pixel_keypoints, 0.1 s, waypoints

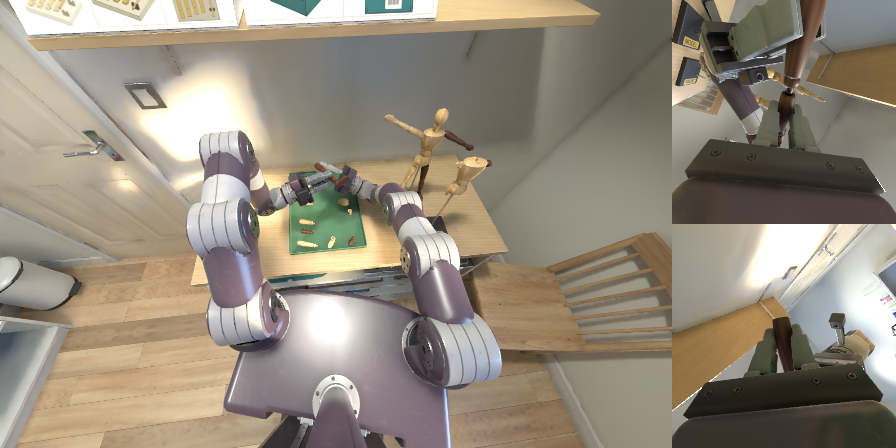R -53 -199 801, -90 -40 -17, -43 85 30, 24. L -22 -149 727, 92 -39 6, -26 -71 -66, 19. Base. Camera 797, 0 -52 -86

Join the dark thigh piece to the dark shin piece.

R514437500486412504483420495 L457450506491424515492432498 B500500500
